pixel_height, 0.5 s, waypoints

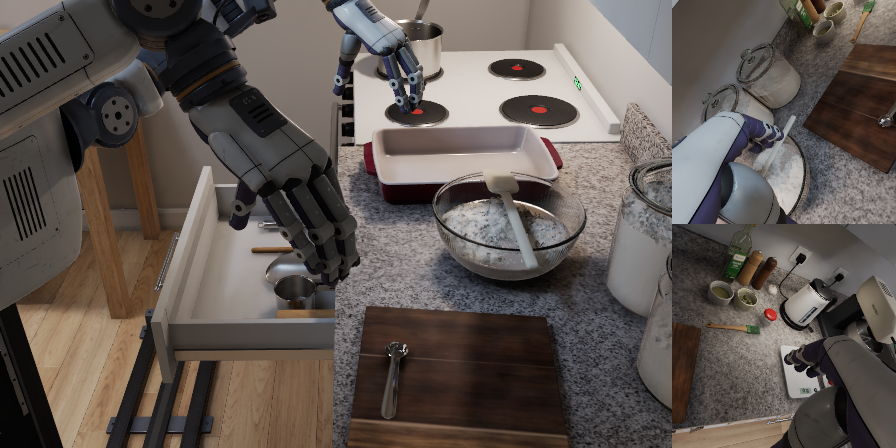R -47 358 533, 0 100 0, 83 0 -55, 96, tips 15 -12 123, 21 106 124, 4 106 125, -13 107 122, -28 104 102. L 45 429 1005, 0 100 0, -83 0 55, 96, tips 15 12 123, 21 -106 124, 4 -106 125, -13 -107 122, -28 -104 102. Base. Camera 908, -1 54 84, 100 2 0

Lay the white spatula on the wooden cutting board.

R290236549500500500500 L372095479500500500500 B455567375
